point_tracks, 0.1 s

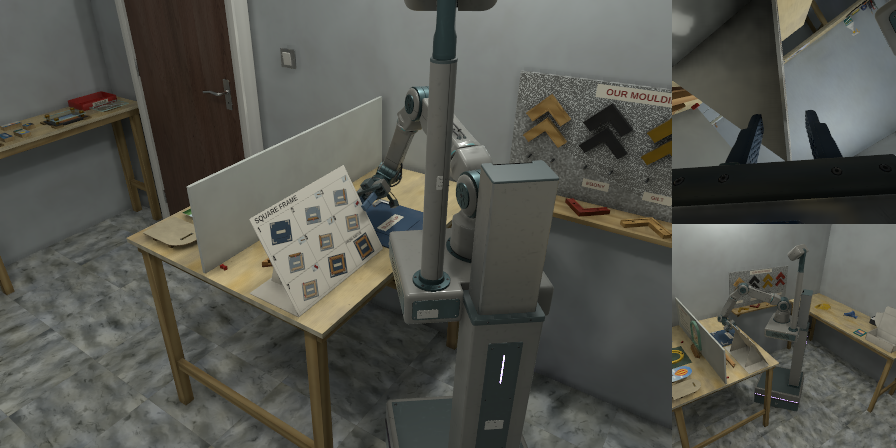R 73 -50 1765, -50 58 -64, 67 -21 -71, 44. Base. Camera 972, -4 -87 -50
0: (374.8, 187.0, 1.841)
1: (350.9, 209.6, 1.787)
2: (364.9, 205.0, 1.742)
base: (0.000, 0.000, 0.000)

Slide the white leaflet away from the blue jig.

0: (374.9, 187.1, 1.841)
1: (355.3, 208.3, 1.773)
2: (360.6, 206.6, 1.756)
